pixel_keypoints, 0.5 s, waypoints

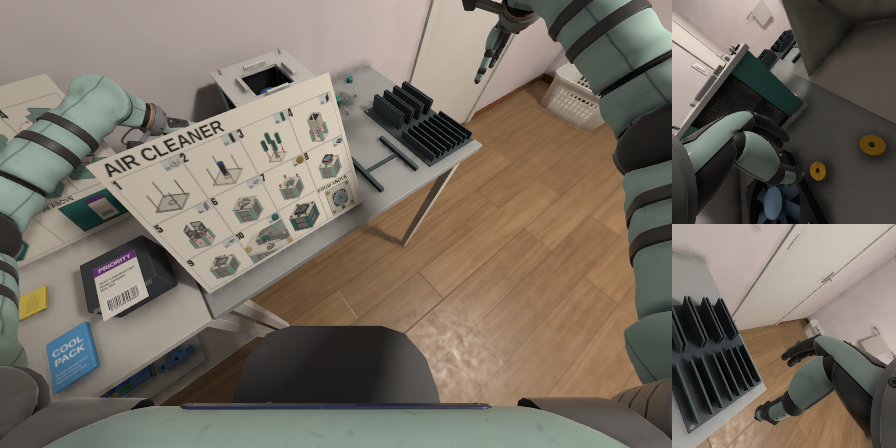R 321 -337 503, 0 52 86, 54 -72 44, 69, tips 12 -1 104, 18 80 105, 3 80 105. L -335 -179 601, 1 48 87, -83 50 -27, 39, tips 13 -16 105, 17 -68 105, 3 -68 105. Base. Head 0 52. Camera 511, 0 -48 -88

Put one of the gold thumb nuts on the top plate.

R683156499639282496651254502t500499500i500501500m500501500 L347359551361422541385406543t500504500i500501500m500501500 B500500500 E500499
